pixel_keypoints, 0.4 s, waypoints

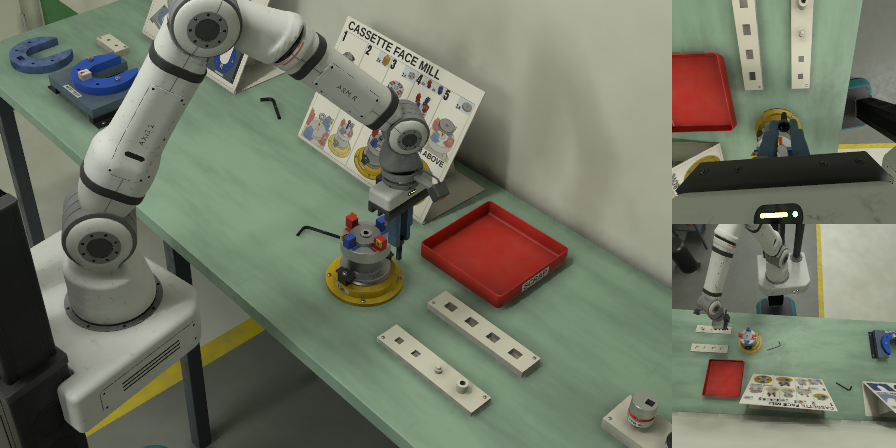R 110 20 1648, 1 78 63, -71 45 -55, 16. Camera 1255, 1 -77 -64

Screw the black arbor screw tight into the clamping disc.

R536386536538465531532472536
